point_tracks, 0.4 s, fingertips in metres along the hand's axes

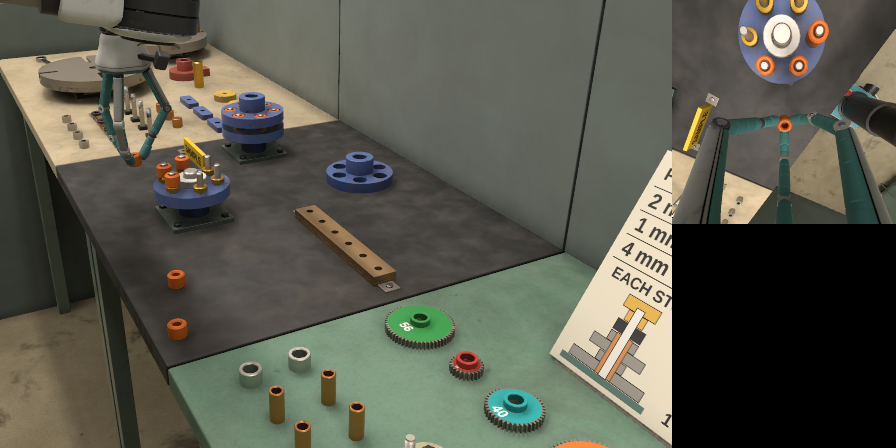R -333 -113 1230, -1 90 44, -87 20 -44, 15, tips 0 -13 197, 12 9 198, -12 8 198. Base. Camera 524, 1 -90 -44
0: (125.1, 83.5, 1.178)
1: (143.7, 153.1, 1.238)
2: (122.4, 156.5, 1.222)
3 thumb: (0.000, -0.013, 0.197)
4 index: (0.012, 0.009, 0.198)
5 middle: (-0.012, 0.008, 0.198)
base: (0.000, 0.000, 0.000)

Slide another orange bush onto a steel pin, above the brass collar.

0: (191.8, 53.5, 1.139)
1: (215.9, 126.2, 1.206)
2: (173.2, 131.3, 1.174)
3 thumb: (0.000, 0.020, 0.182)
4 index: (-0.033, -0.018, 0.170)
5 middle: (0.033, -0.019, 0.170)
